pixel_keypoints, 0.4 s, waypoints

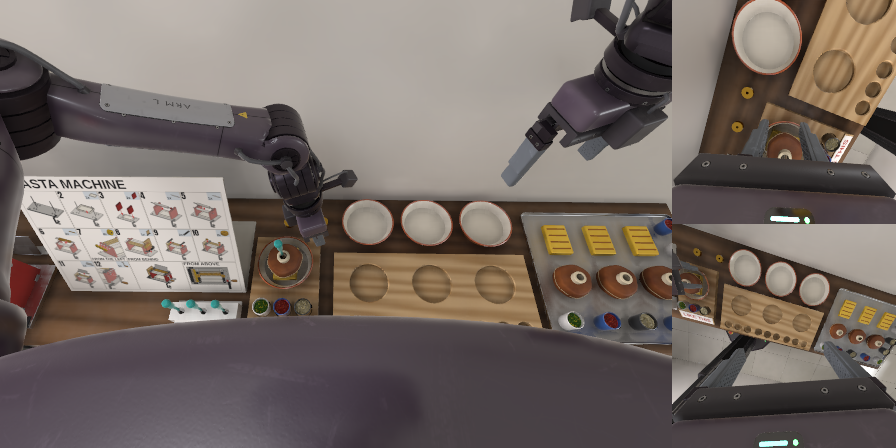R 277 -80 413, 0 45 89, 94 -31 16, 110. L -42 14 694, 11 44 89, 28 85 -45, 42. Base. Head 0 63. Camera 768, 0 -45 -89

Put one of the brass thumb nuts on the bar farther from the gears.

R790287497 L484442674491495655480467644 B500500500
